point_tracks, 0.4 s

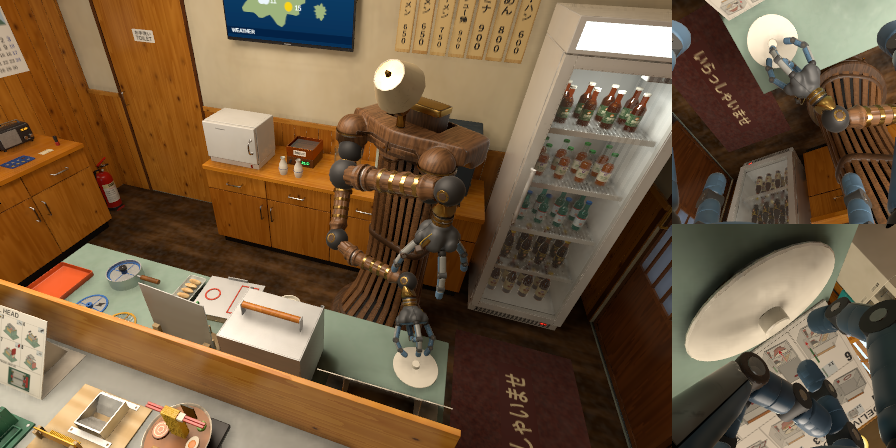R 318 512 1436, 6 95 -30, 8 -31 -95, 0, tips 0 35 122, 42 0 179, 0 33 179, -42 0 179. L 295 137 1132, -3 80 60, -100 1 -6, 195, tips 0 110 179, 110 0 179, 0 -110 179, -110 0 179. Base. Camera 1319, 3 -80 -60
0: (410.9, 320.1, 1.473)
1: (413.9, 351.1, 1.446)
2: (415.3, 351.2, 1.427)
3: (0.000, 0.035, 0.122)
4: (0.042, 0.000, 0.179)
5: (0.000, 0.033, 0.179)
6: (-0.042, 0.000, 0.179)
10: (436.3, 237.0, 1.060)
11: (394.9, 266.9, 1.126)
12: (462.1, 266.0, 1.138)
13: (0.000, 0.110, 0.179)
14: (0.110, 0.000, 0.179)
15: (0.000, -0.110, 0.179)
16: (-0.110, 0.000, 0.179)
base: (0.000, 0.000, 0.000)

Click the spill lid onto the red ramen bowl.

0: (410.8, 328.5, 1.475)
1: (413.9, 359.6, 1.447)
2: (415.4, 359.8, 1.428)
4: (0.041, 0.000, 0.179)
5: (0.000, 0.032, 0.178)
10: (436.2, 236.9, 1.060)
11: (394.8, 266.9, 1.126)
12: (462.1, 265.9, 1.138)
